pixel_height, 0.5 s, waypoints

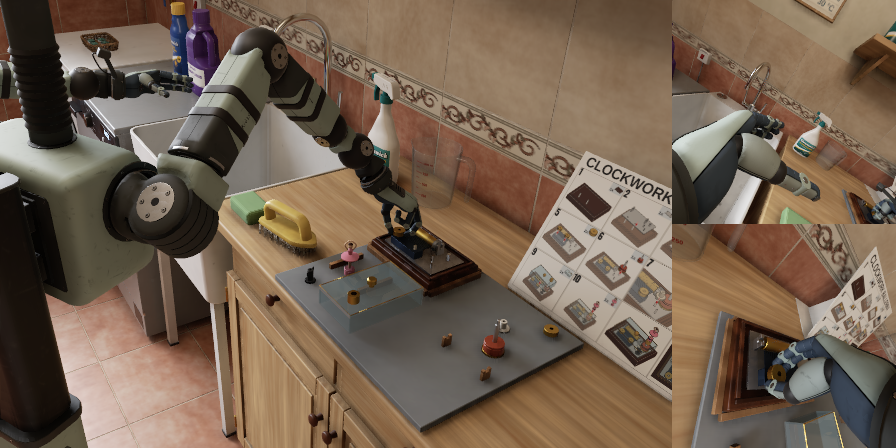R 151 688 1146, 0 100 1, 99 0 -11, 18, tips 13 24 104, 20 54 105, 5 55 105, -9 36 47. L -342 491 1415, 93 15 -33, -33 0 -94, 81, tips 13 10 103, 18 -89 104, 3 -89 105, -11 -90 102. Base. Camera 761, 2 51 86, 100 -3 0

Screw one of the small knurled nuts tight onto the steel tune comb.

R398229072499619500485t502513496i498492498m500494498r500500500 L176087271500500500500 B500500500
